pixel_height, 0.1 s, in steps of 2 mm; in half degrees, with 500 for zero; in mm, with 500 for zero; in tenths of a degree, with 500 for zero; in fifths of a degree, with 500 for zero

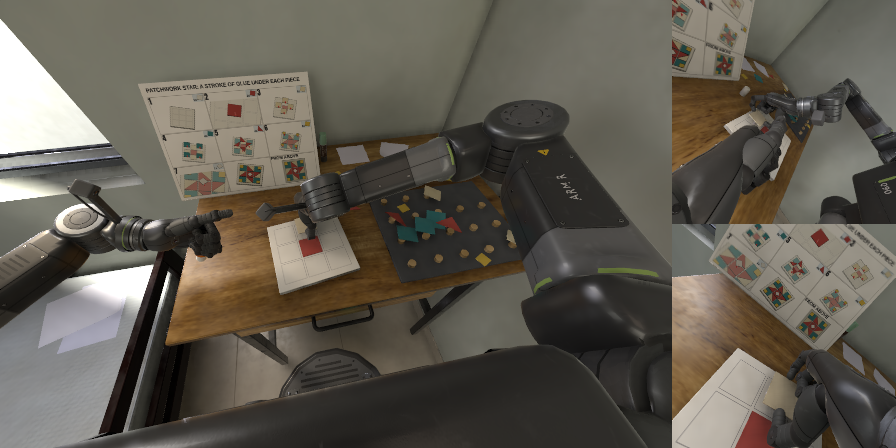R -78 466 358, -7 100 -2, -32 0 95, 28, tips 16 18 107, 16 77 108, 6 44 65, -10 42 58, -21 41 52. L -210 359 209, 80 17 -58, -54 -21 -81, 0, tips 54 -100 78, 23 -47 56, 6 -37 55, -12 -36 51, -28 -40 64. Base. Head -10 52. Camera 1471, 0 79 61, 100 0 0

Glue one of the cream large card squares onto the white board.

R304229497500500500485t500505499i501495499m500500500r500499500l501499501 L220253556t500500500i500498499m500496500r500498498l500499499 B500500500 E500499
